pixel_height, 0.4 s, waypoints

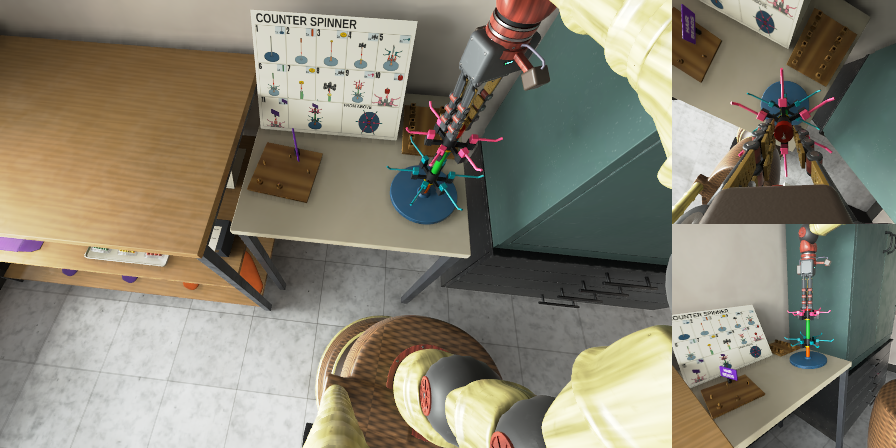R 243 455 429, -2 100 0, 92 1 39, 28. Base. Camera 731, 0 91 42, 100 0 0

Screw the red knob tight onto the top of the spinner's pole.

R459122276500540500472 B500500500
